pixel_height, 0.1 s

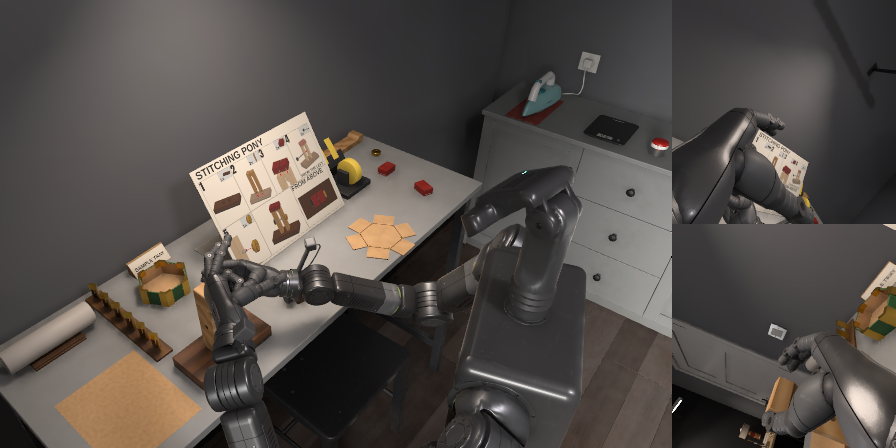R -236 803 833, -62 -31 -72, -76 3 65, 61, tips 15 8 124, 23 84 125, 6 85 125, -10 41 61, -22 40 55. L -140 646 725, 47 -3 88, 84 31 -44, 96, tips 15 12 123, 23 -106 124, 6 -106 125, -10 -40 66, -21 -39 60. Base. Camera 1000, 0 61 79, 100 0 0

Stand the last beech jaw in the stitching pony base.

R232264208509501494500t500500500i500500500m500500500r500500505l500500503 L252260353500500500500t500500500i500500500r500500500l499500500 B500500500
